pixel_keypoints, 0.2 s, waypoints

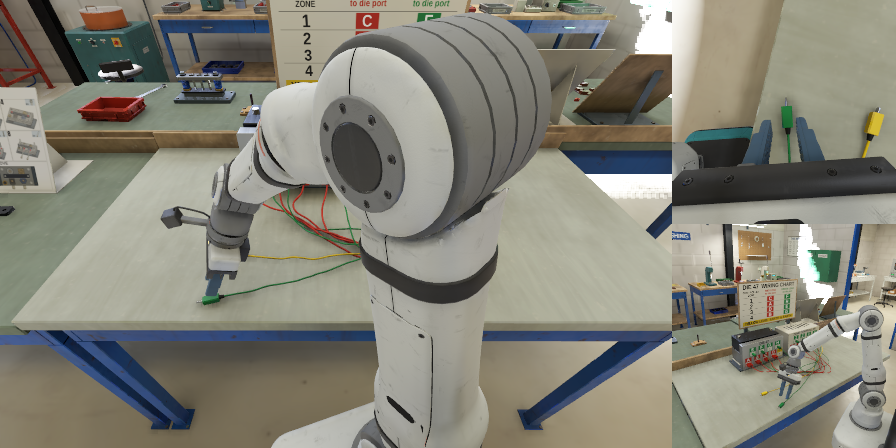R -242 114 597, -40 76 52, -30 -64 70, 28. Base. Camera 550, 0 -74 -68

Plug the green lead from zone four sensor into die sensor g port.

R389523512376604512376575511 B500500500
